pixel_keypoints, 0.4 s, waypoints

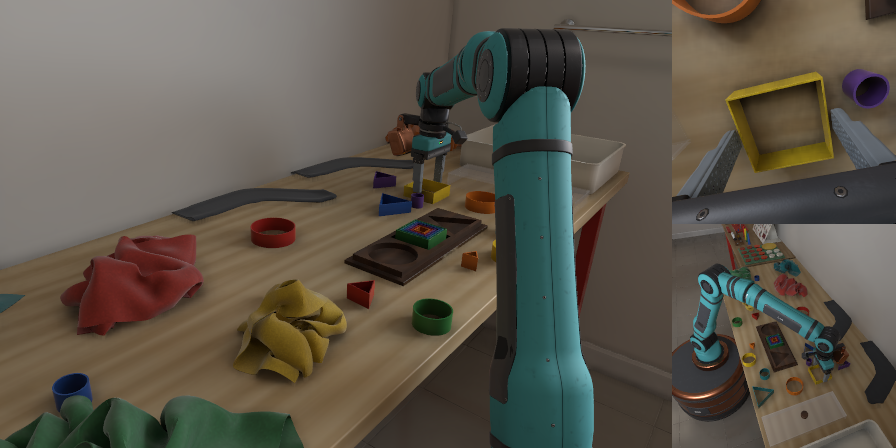R 228 -103 1347, -3 92 39, -63 28 -72, 89. Camera 462, 3 -92 -39

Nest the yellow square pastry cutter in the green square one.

R595372503600436501579450505
